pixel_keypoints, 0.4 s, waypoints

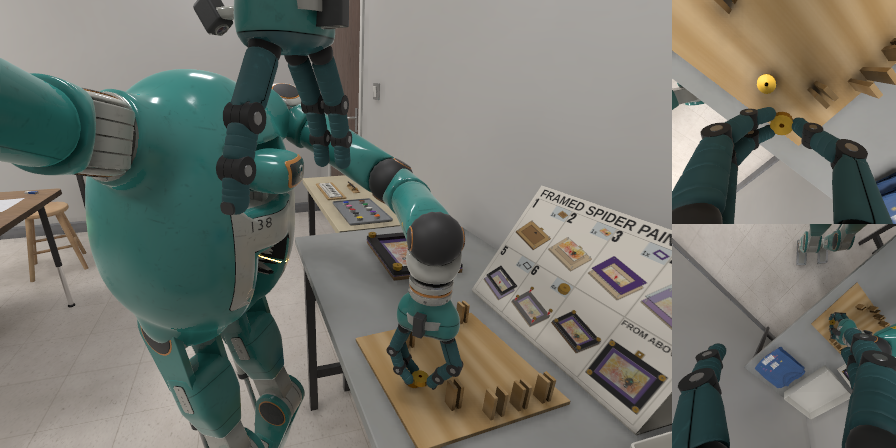R -35 -46 306, 0 93 37, 42 -34 84, 126, tips 0 -75 146, 12 74 147, -12 74 147. L 135 237 580, 1 93 37, 84 19 -51, 17, tips 0 17 145, 12 -17 146, -12 -17 147. Base. Camera 1264, -1 -93 -37

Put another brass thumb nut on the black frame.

R450169503i500500500m500500500 L604565633604654638590653609t500485494i500511496m500513495 B500500500
